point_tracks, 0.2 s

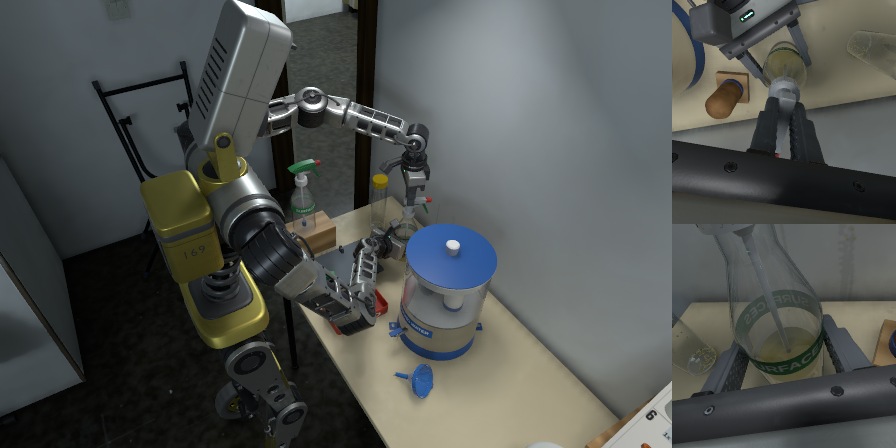R 217 41 1525, 63 -17 75, 73 46 -51, 68. L 215 -71 1422, 2 74 67, -8 -67 74, 13. Base. Camera 1151, -1 -73 -68
0: (382.9, 243.9, 1.434)
1: (393.4, 229.5, 1.547)
2: (416.0, 242.7, 1.502)
10: (412.5, 164.8, 1.341)
11: (407.8, 195.1, 1.434)
12: (410.0, 202.2, 1.410)
base: (0.000, 0.000, 0.000)

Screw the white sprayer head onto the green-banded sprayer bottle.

0: (382.9, 243.8, 1.435)
1: (394.1, 229.9, 1.546)
2: (415.1, 242.2, 1.504)
10: (412.5, 164.8, 1.341)
11: (407.9, 195.6, 1.432)
12: (409.8, 201.7, 1.412)
